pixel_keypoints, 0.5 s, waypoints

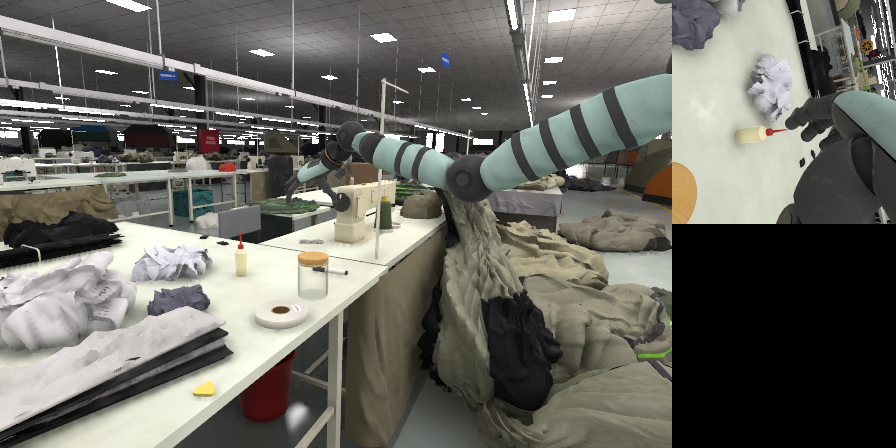R -71 -69 1088, 2 73 68, -99 -7 11, 96, tips 15 -21 118, 27 115 119, 5 116 120, -17 116 116, -42 111 97. Base. Camera 453, 2 -98 -20

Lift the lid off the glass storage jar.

R472479524t500500500i500500500m500500500r500500500l500500500 B500500500
